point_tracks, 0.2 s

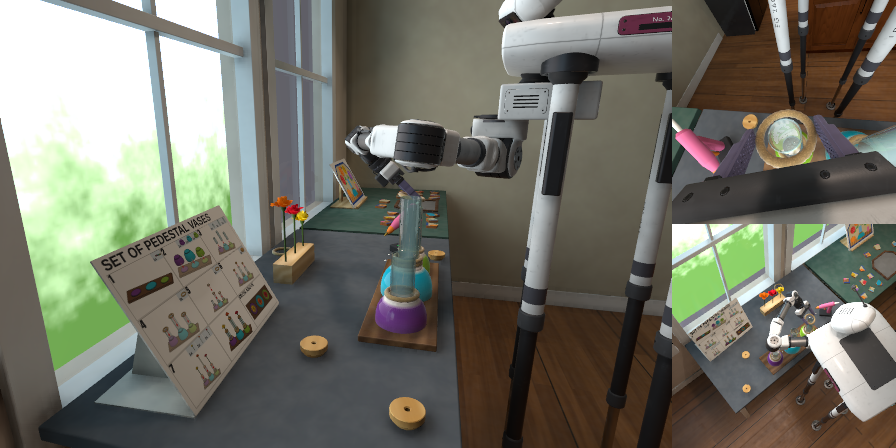R 226 -90 1172, 72 67 21, 5 25 -97, 80. Base. Camera 1255, 0 -97 -26
0: (383.1, 164.7, 1.147)
1: (407.2, 190.0, 1.220)
2: (415.0, 195.9, 1.124)
base: (0.000, 0.000, 0.000)

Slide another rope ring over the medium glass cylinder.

0: (383.3, 165.0, 1.148)
1: (407.7, 190.6, 1.216)
2: (414.9, 195.9, 1.129)
